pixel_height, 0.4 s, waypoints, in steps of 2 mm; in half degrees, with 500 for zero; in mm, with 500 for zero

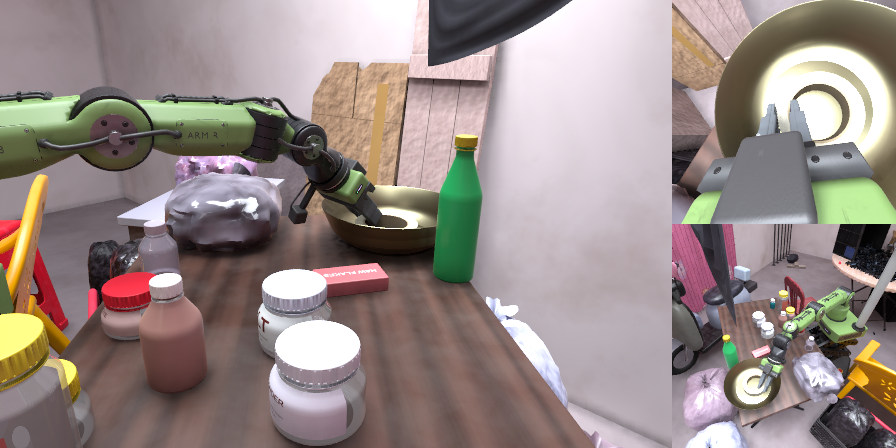R 62 276 815, 52 69 50, 67 3 -74, 19. Camera 1014, 0 34 94, 100 -1 0

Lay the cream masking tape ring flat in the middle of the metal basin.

R368213369500500500519
